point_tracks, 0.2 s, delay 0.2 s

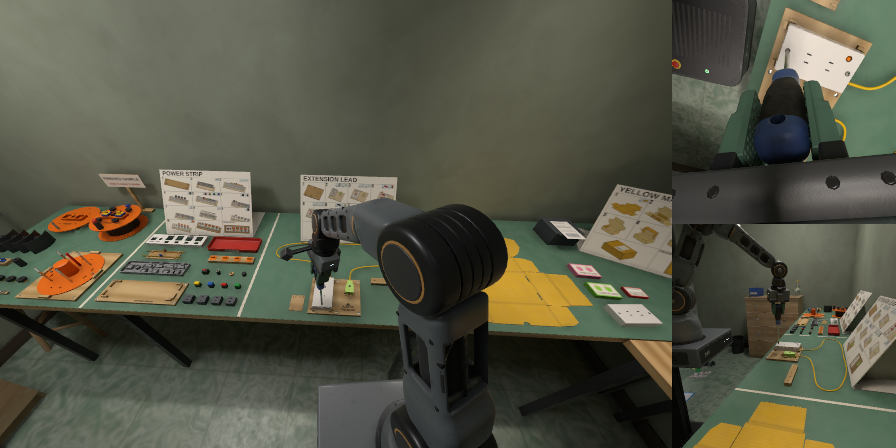R -48 148 661, -16 80 58, -45 -58 68, 31. Base. Camera 745, 0 -76 -65
0: (323.9, 242.5, 0.591)
1: (322.4, 279.6, 0.643)
2: (315.3, 266.9, 0.678)
base: (0.000, 0.000, 0.000)

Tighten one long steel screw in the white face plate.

0: (323.7, 244.3, 0.590)
1: (320.3, 279.5, 0.647)
2: (316.7, 268.4, 0.677)
